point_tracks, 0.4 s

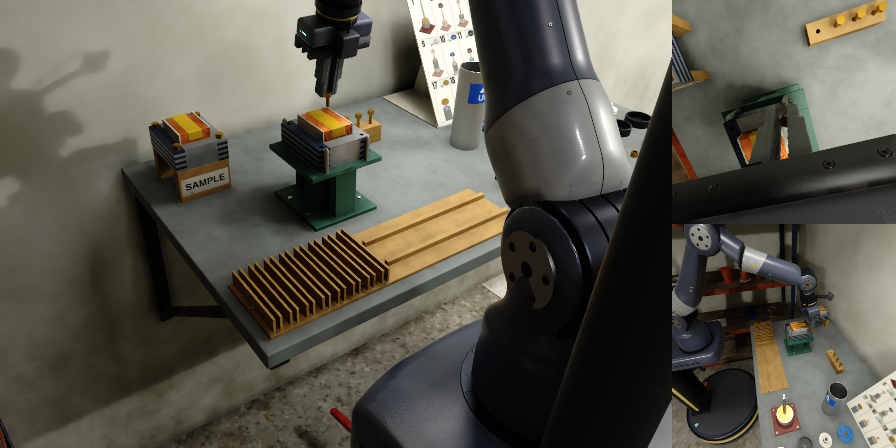R -16 -225 997, -13 70 70, 82 -32 47, 10. Base. Camera 566, 1 -82 -58
0: (335.2, 17.3, 0.913)
1: (317.7, 87.8, 0.990)
2: (333.0, 83.9, 1.004)
base: (0.000, 0.000, 0.000)

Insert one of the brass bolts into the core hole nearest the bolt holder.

0: (335.2, 36.4, 0.929)
1: (320.5, 103.5, 1.009)
2: (330.5, 100.8, 1.018)
